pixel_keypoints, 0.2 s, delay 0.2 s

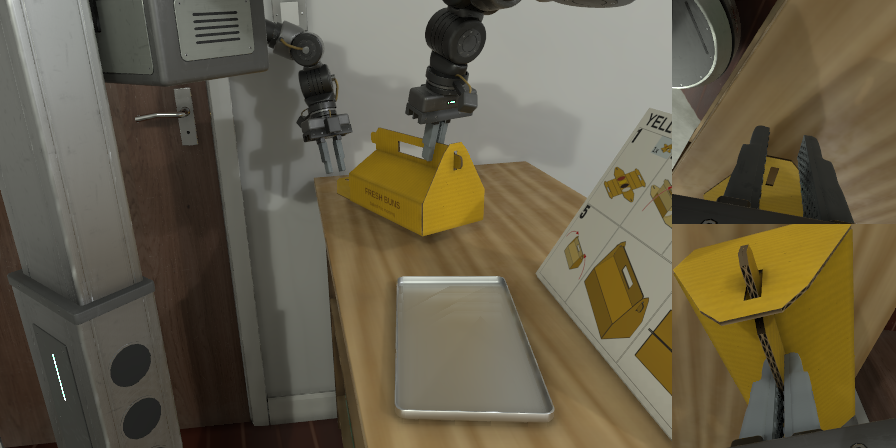R 170 -128 1012, -9 81 58, -88 22 -43, 3. L -2 -136 1356, 22 98 3, 88 -21 43, 24. Base. Camera 422, -5 -93 -35

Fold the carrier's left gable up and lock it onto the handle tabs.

R605283496596378495589381498 L484357518507424506491428506 B500500500
